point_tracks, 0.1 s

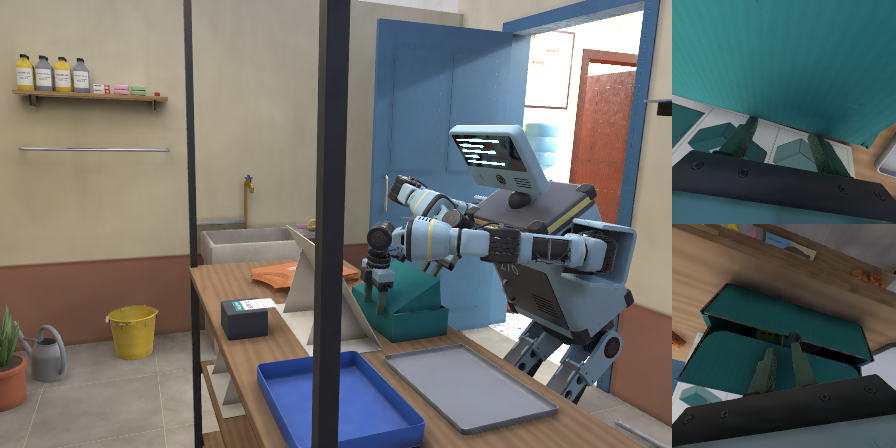R 264 177 1555, -52 85 -6, 72 40 -58, 22. L 107 229 1448, -9 95 30, 37 31 -88, 70. Base. Camera 560, 3 -98 -18
0: (441.2, 247.4, 1.562)
1: (415.8, 277.9, 1.567)
2: (426.9, 284.2, 1.543)
10: (377.2, 264.4, 1.413)
11: (379.6, 310.6, 1.409)
12: (365.9, 296.6, 1.488)
base: (0.000, 0.000, 0.000)

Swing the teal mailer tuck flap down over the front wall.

0: (438.4, 251.5, 1.560)
1: (415.2, 283.4, 1.571)
2: (426.6, 289.4, 1.547)
10: (377.2, 264.8, 1.414)
11: (379.8, 311.0, 1.410)
12: (366.1, 296.9, 1.489)
